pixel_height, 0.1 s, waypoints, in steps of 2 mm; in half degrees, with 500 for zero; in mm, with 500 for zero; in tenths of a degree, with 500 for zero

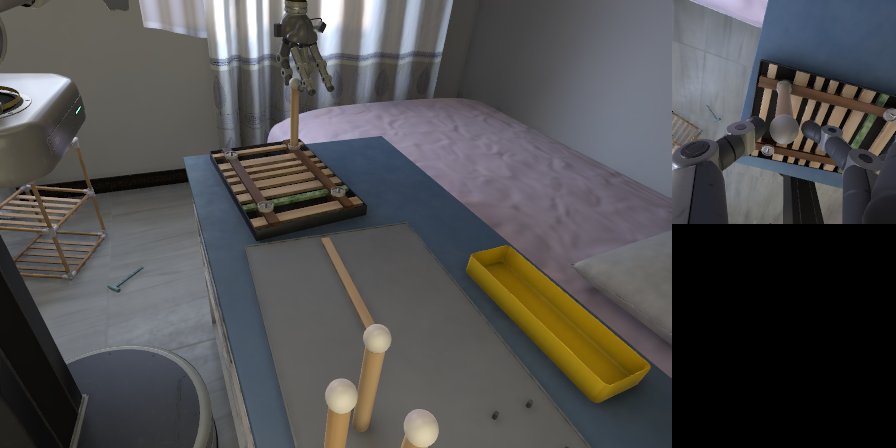R -94 343 1190, 0 100 0, 63 0 -78, 41, tips 0 -33 176, 30 125 157, 0 31 178, -30 122 160. Base. Camera 1366, 4 57 82, 100 -7 0

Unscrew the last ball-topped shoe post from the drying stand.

R294080512500597499501t500499500i500500500m500500500r500503497 B500500500
